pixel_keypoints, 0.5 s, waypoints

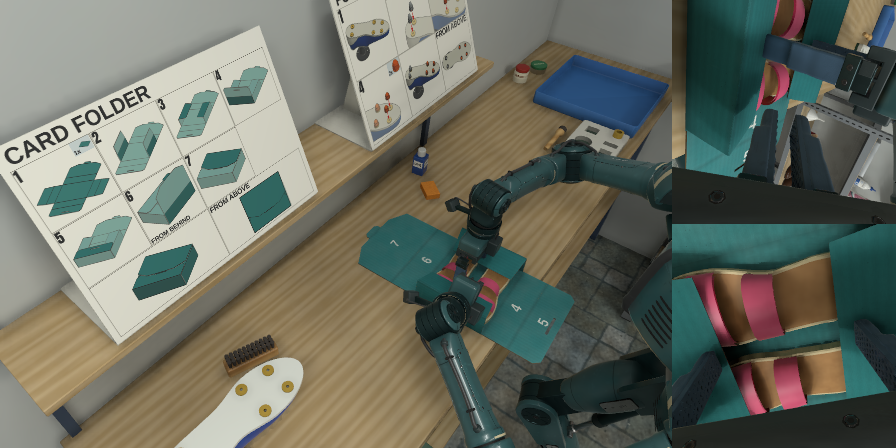R 304 99 1186, -2 72 69, 61 -54 58, 110. L 282 142 1077, 52 -12 85, 31 -90 -31, 12. Base. Camera 1760, 0 -71 -71

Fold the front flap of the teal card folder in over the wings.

R642512506618595506645540507 L657719449673671454669683452 B500500500
